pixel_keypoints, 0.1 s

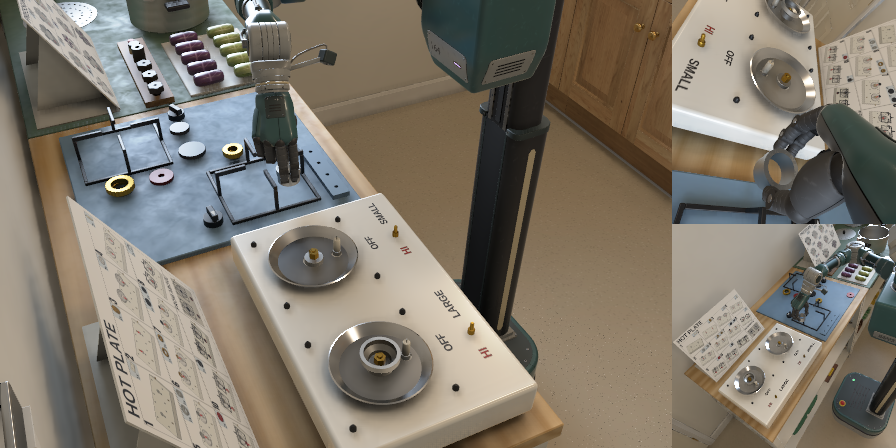R -86 -102 1312, 3 75 66, 10 65 -75, 37, tips 15 20 124, 24 71 125, 7 72 125, -10 42 56, -22 42 51. Base. Camera 1767, -2 -76 -65

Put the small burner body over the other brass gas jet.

R453354461459430459455452467t501515497i499492499m500494498r500500500l501499501 B500500500
